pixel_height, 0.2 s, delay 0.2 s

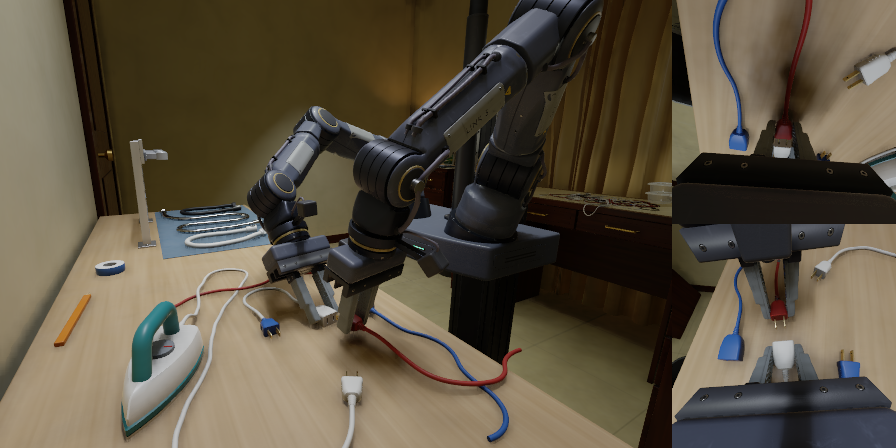R -20 266 509, 42 77 -48, -75 0 -66, 29. L 26 252 461, -17 97 19, -73 1 -68, 24. Camera 282, 0 23 97, 100 0 0

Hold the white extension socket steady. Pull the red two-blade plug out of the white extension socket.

R322311016500500500521 L352315035500500500477
